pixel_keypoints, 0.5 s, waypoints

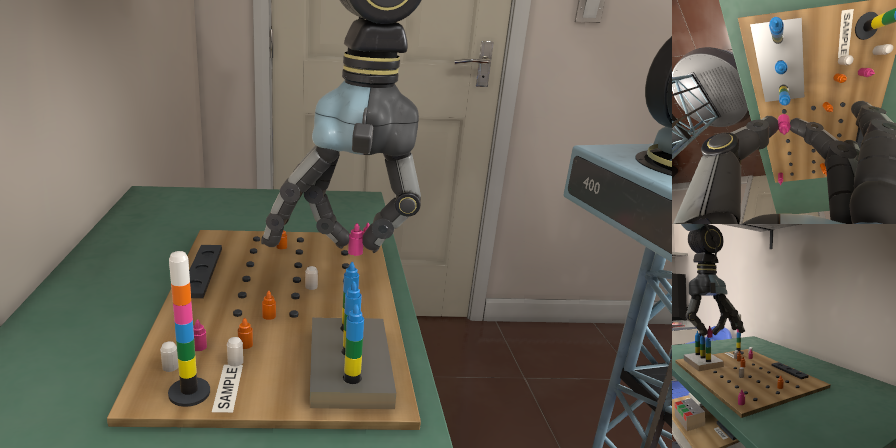R 25 9 685, -6 92 40, -99 -12 11, 13, tips 0 -19 175, 30 96 175, 0 17 178, -30 100 174. Camera 425, 3 -92 -39

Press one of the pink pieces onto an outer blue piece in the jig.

R525363463525517465508514463t500508497i500498501m500490496r500496502
